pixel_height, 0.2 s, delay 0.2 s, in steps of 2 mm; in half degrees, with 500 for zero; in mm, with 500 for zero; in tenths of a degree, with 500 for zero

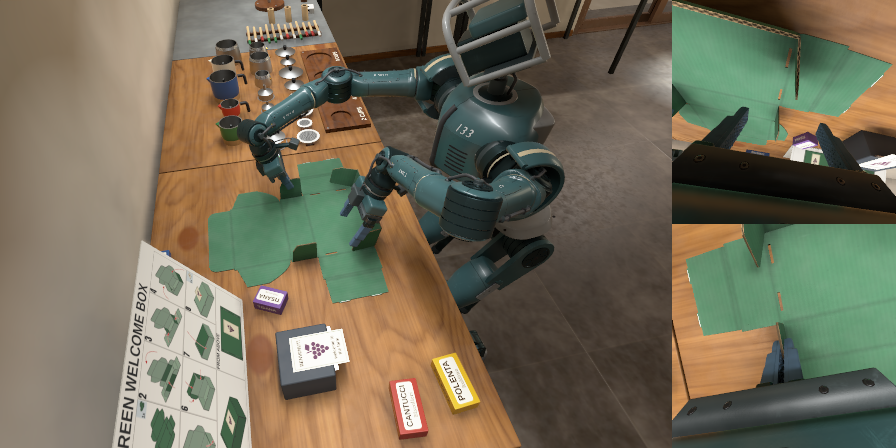R -160 847 961, 35 93 9, 23 1 -97, 4. L 15 798 740, -46 88 -10, 21 0 -98, 95. Base. Camera 1685, -2 73 68, 100 2 0

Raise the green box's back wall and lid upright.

R291182420495500521497 L349226443500500500515
